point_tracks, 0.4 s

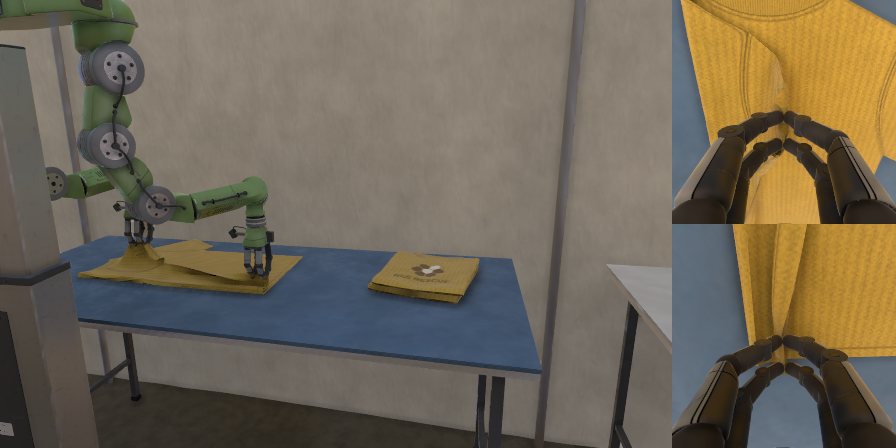R -233 151 1459, 2 97 25, 26 -24 93, 0, tips 18 -9 147, 18 6 147, -18 8 147, -18 -7 147. L -681 64 1672, 2 97 24, 26 -23 94, 0, tips 19 6 147, 18 -8 147, -18 -9 147, -18 6 147. Base. Camera 548, -2 -97 -24
0: (255.9, 234.6, 1.429)
1: (257.0, 273.6, 1.449)
2: (259.7, 271.4, 1.468)
3: (0.018, -0.009, 0.147)
4: (0.018, 0.006, 0.147)
5: (-0.018, 0.008, 0.147)
6: (-0.018, -0.007, 0.147)
10: (136.1, 207.6, 1.644)
11: (142.0, 240.4, 1.681)
12: (138.3, 242.0, 1.663)
13: (0.019, 0.006, 0.147)
14: (0.018, -0.008, 0.147)
15: (-0.018, -0.009, 0.147)
16: (-0.018, 0.006, 0.147)
base: (0.000, 0.000, 0.000)

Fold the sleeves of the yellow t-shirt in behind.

0: (256.9, 238.4, 1.437)
1: (258.0, 277.2, 1.457)
2: (260.7, 274.9, 1.476)
3: (0.018, 0.021, 0.129)
4: (0.018, -0.034, 0.118)
5: (-0.018, -0.033, 0.118)
6: (-0.018, 0.034, 0.117)
10: (140.1, 217.6, 1.666)
11: (146.1, 249.7, 1.705)
12: (142.5, 251.4, 1.686)
13: (0.019, -0.023, 0.129)
14: (0.018, 0.032, 0.119)
15: (-0.018, 0.031, 0.119)
16: (-0.018, -0.033, 0.118)
